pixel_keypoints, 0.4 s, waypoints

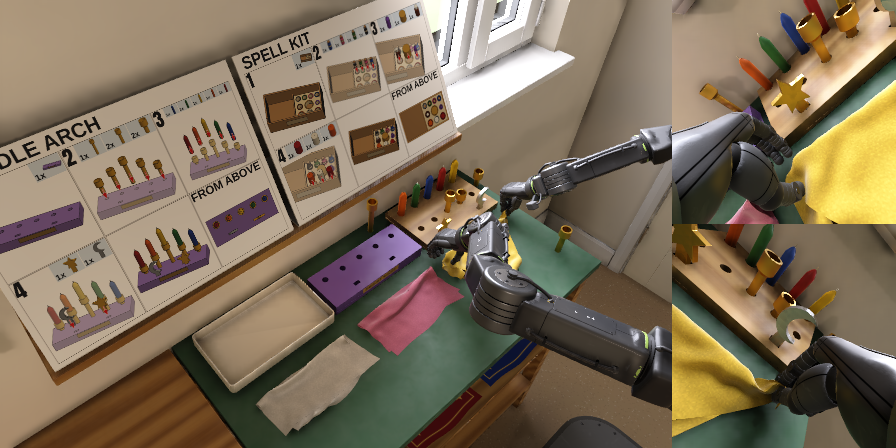R 466 -32 1507, 0 70 72, -65 -55 53, 0, tips 12 38 104, 18 43 106, 3 41 107, -11 38 102, -24 40 92. L 281 82 1397, 0 70 72, 65 55 -53, 28, tips 13 -19 104, 18 -60 105, 3 -60 105, -10 -60 102, -24 -63 92. Base. Camera 1091, 0 -70 -72

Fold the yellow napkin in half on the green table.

Rt507538473i496475486m503484490r500500500l500500500 L623487479623549478606528482t500504500i500495500m500496500r500495500l501496500 B500500500
